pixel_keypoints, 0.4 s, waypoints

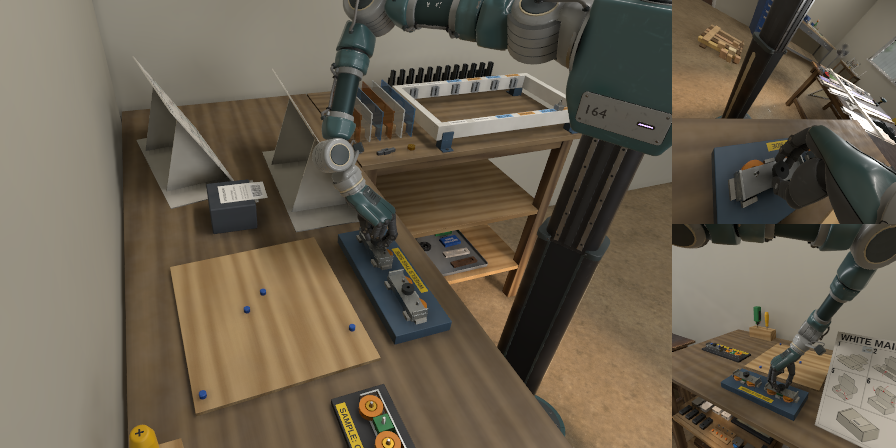R 90 32 1111, -3 80 61, 91 26 -31, 17, tips 15 32 123, 24 64 125, 6 63 125, -10 43 56, -22 41 51. Base. Camera 754, 4 -80 -60

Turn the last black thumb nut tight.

R543453500530514502548523499t500499500i500502500m500501500r500500500l500500500 B500500500
